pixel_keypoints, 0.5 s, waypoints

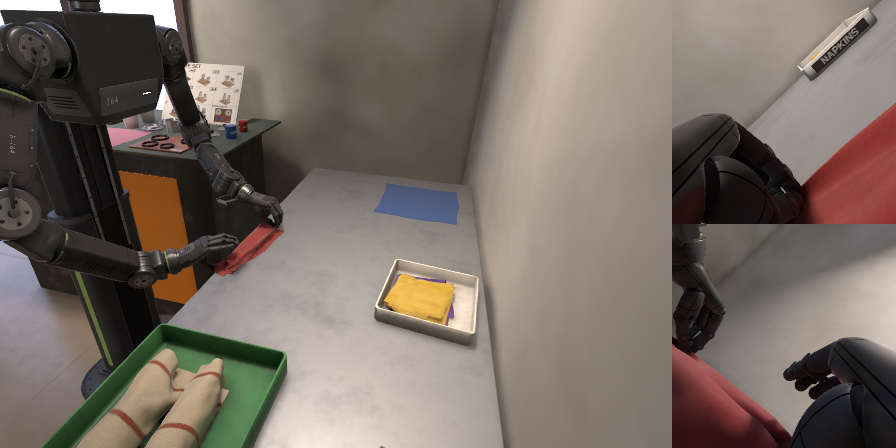R -299 83 1009, 72 33 61, 52 -84 -16, 81, tips 12 -10 103, 18 88 105, 3 89 105, -11 89 102, -23 84 88. L -191 3 1165, 40 86 31, -87 24 44, 0, tips 14 -38 102, 16 -48 105, 3 -46 104, -11 -42 102, -23 -44 92. Base. Camera 1383, 3 -88 -48

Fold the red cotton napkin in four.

R344519505379559498394525500t500516502i500486501m500487500r500485500l500489504 L420449500t502484492i500513495m500503498
